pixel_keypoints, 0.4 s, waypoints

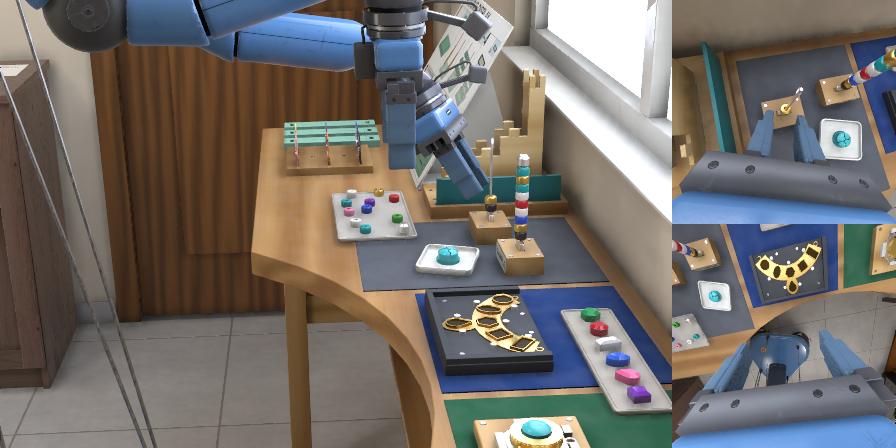R 70 -89 1178, 4 94 35, 2 35 -94, 94. L 197 -57 1510, 54 84 11, -34 33 -88, 30. Base. Camera 553, -3 -94 -35

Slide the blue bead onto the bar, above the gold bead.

R558219500556358500564401500 L508338552544446553554431551 B500500500
